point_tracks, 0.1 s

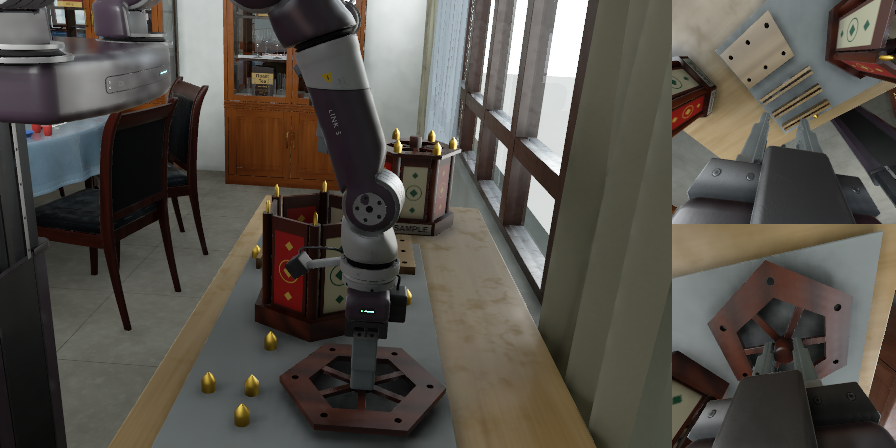R 34 184 777, -4 94 32, -6 32 -94, 27. L -2 -148 1164, -5 95 32, -75 17 -64, 40. Base. Camera 471, 4 -94 -32
0: (367.7, 282.4, 0.738)
1: (362.2, 360.2, 0.799)
2: (361.5, 380.6, 0.754)
10: (337.6, 78.9, 1.125)
11: (321.8, 145.8, 1.144)
12: (346.0, 142.8, 1.183)
base: (0.000, 0.000, 0.000)

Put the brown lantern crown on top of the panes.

0: (368.8, 245.7, 0.728)
1: (363.3, 329.0, 0.784)
2: (363.6, 343.9, 0.749)
10: (337.2, 78.9, 1.126)
11: (321.5, 145.8, 1.145)
12: (345.7, 142.7, 1.183)
